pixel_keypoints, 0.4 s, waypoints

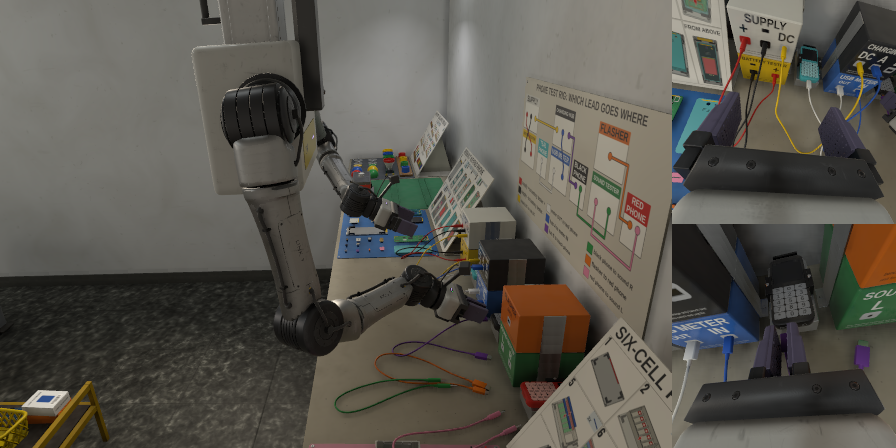R 338 209 1106, 92 38 9, -7 38 -92, 11. L 215 -3 1359, 93 37 8, -7 37 -93, 94. Base. Camera 681, -6 -93 -37

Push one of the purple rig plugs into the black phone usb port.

R599601499643626495645633504 L535474500 B500500500
